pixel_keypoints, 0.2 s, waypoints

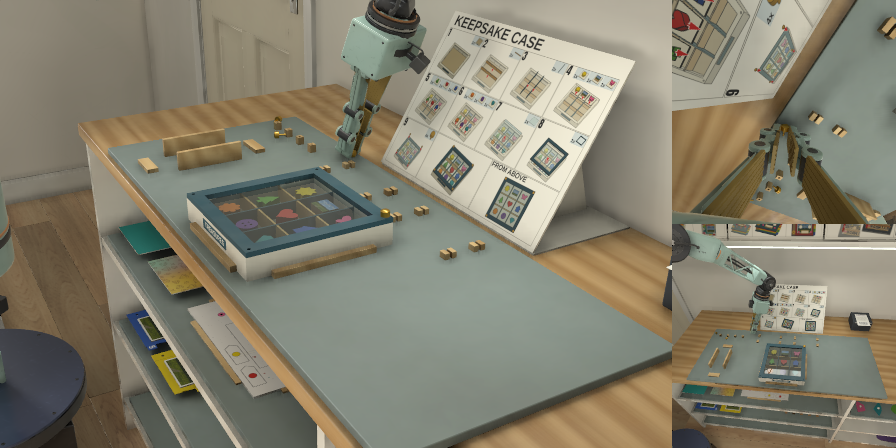R 27 -151 1511, -27 76 59, -62 33 -71, 13. Base. Camera 546, 0 -91 -43

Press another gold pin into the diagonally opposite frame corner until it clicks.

R527273487515355487507360493 B500500500
